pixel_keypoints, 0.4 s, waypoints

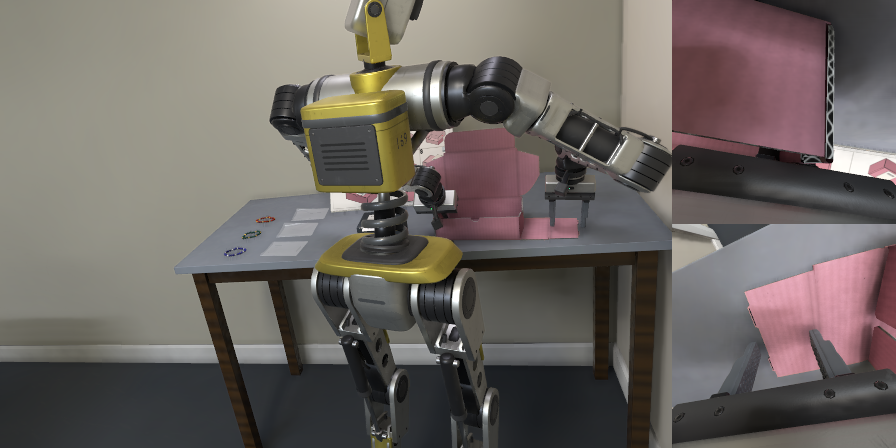R 589 -7 1306, 17 86 48, -92 -3 38, 60. L 304 -18 1457, 38 42 83, -91 1 41, 9. Base. Camera 571, -17 -92 -35

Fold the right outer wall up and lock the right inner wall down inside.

R724436508739500508705498508 L596463502601491501608491504
